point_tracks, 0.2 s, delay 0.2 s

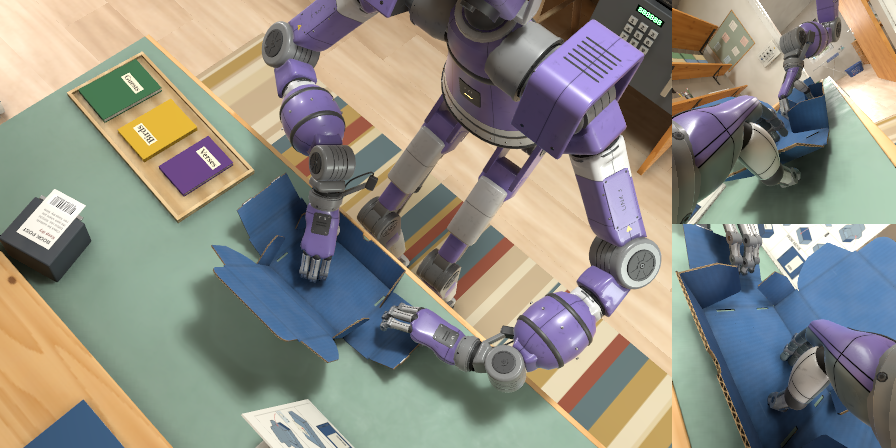R -27 74 1588, -8 50 86, -18 84 -50, 52, tips 15 13 124, 21 80 125, 4 80 125, -13 81 122. L 128 198 1510, -56 13 82, 66 68 34, 52, tips 15 -13 124, 21 -80 125, 4 -80 125, -13 -80 122. Base. Camera 2167, 7 -49 -87
0: (325.7, 230.4, 1.485)
1: (325.1, 244.2, 1.607)
2: (318.3, 275.3, 1.570)
3: (0.015, 0.013, 0.124)
4: (0.021, 0.080, 0.125)
5: (0.004, 0.080, 0.125)
6: (-0.013, 0.081, 0.122)
10: (443.7, 324.6, 1.412)
11: (413.5, 338.0, 1.522)
12: (390.0, 314.3, 1.498)
13: (0.015, -0.013, 0.124)
14: (0.021, -0.080, 0.125)
15: (0.004, -0.080, 0.125)
16: (-0.013, -0.080, 0.122)
base: (0.000, 0.000, 0.000)

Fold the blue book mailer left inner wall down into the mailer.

0: (325.4, 232.5, 1.498)
1: (324.6, 246.4, 1.619)
2: (318.1, 275.8, 1.585)
3: (0.017, 0.015, 0.125)
4: (0.021, 0.078, 0.125)
5: (0.004, 0.081, 0.125)
10: (439.3, 311.0, 1.389)
11: (408.2, 324.4, 1.500)
12: (384.7, 299.9, 1.475)
